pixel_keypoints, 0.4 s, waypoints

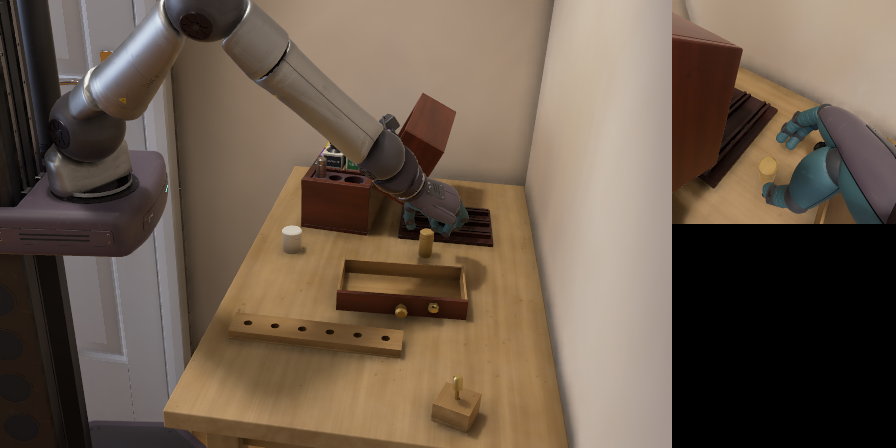R 167 0 1324, -6 57 82, 100 0 8, 49, tips 15 15 124, 24 79 125, 7 79 126, -10 40 66, -21 40 60. Base. Camera 667, 3 -89 -45

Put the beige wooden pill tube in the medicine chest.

R602446512574506512606506511t500506500i500495500m500494500r500500500l500500500 B500500500
